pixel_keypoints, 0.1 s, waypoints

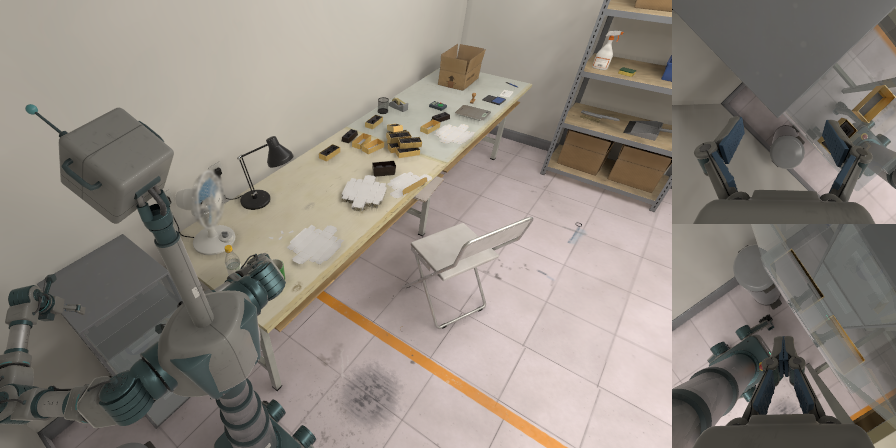R -566 461 1465, -40 77 50, -32 -63 71, 0. L -952 316 1427, -1 41 91, 100 -8 5, 96. Base. Camera 2148, -3 -75 -66

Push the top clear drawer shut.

R351654500345690500345683500 L212619500 B500501500
